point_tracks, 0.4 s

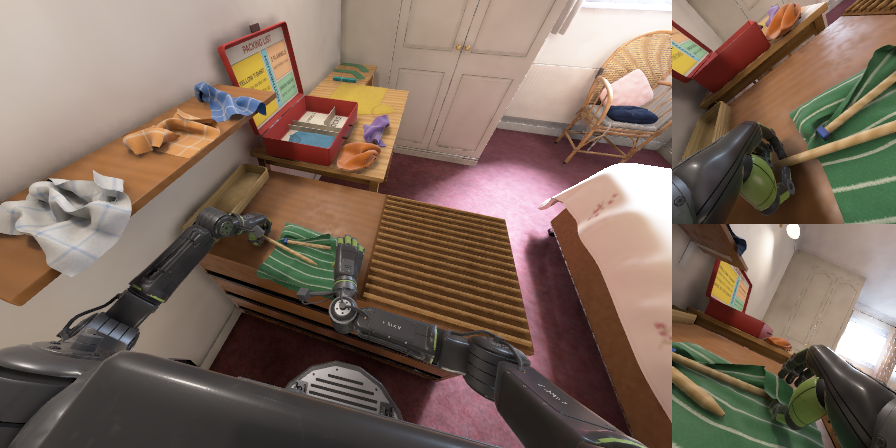R 10 82 699, -9 -12 99, 22 -97 -10, 36, tips 15 21 124, 21 72 126, 4 72 125, -13 73 121, -27 74 109. L -243 50 760, 5 65 76, -29 74 -61, 1, tips 17 -34 106, 20 -56 108, 6 -45 63, -10 -43 56, -22 -42 51. Base. Head 12 50. Camera 1314, 0 -64 -77
0: (342.9, 260.0, 0.580)
1: (336.2, 257.7, 0.702)
2: (340.1, 240.6, 0.696)
3: (0.015, 0.021, 0.124)
4: (0.021, 0.072, 0.126)
5: (0.004, 0.072, 0.125)
6: (-0.013, 0.073, 0.121)
7: (-0.027, 0.074, 0.109)
10: (251.6, 213.6, 0.669)
11: (262.0, 240.1, 0.754)
12: (265.0, 235.2, 0.767)
13: (0.017, -0.034, 0.106)
14: (0.020, -0.056, 0.108)
15: (0.006, -0.045, 0.063)
16: (-0.010, -0.043, 0.056)
17: (-0.022, -0.042, 0.051)
base: (0.000, 0.000, 0.000)
head: (0.208, 0.872)

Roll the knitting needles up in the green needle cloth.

5: (0.004, 0.071, 0.125)
10: (250.0, 218.3, 0.668)
11: (260.7, 244.3, 0.753)
12: (263.6, 239.6, 0.765)
13: (0.019, -0.041, 0.102)
14: (0.020, -0.050, 0.104)
15: (0.006, -0.044, 0.063)
16: (-0.011, -0.043, 0.056)
17: (-0.021, -0.041, 0.052)
head: (0.206, 0.872)
